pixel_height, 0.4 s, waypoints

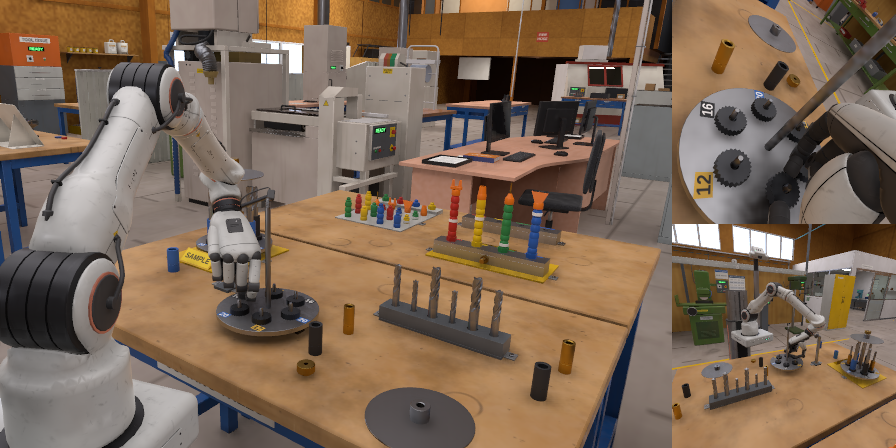R -188 500 1116, 1 100 0, 36 -1 -93, 18, tips 24 39 154, 24 93 156, 9 64 89, -14 61 79, -31 59 72. Base. Camera 539, 1 28 96, 100 -3 0

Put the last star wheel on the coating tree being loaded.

R245300029500500500485t501511496i502490496m500500500r500500500l501500500 B500500500
